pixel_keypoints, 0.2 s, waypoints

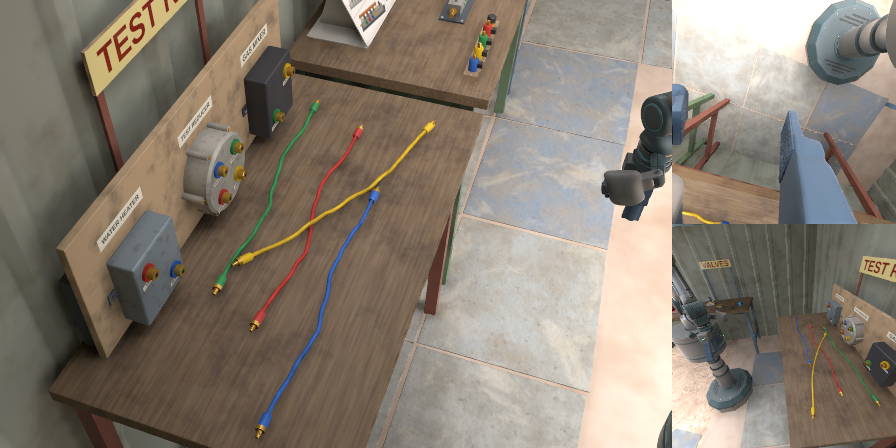R 586 -24 1503, 0 69 73, -28 70 -66, 90. Base. Camera 1259, 0 -69 -73

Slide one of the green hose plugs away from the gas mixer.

R817415492799454492798512492 B543469495
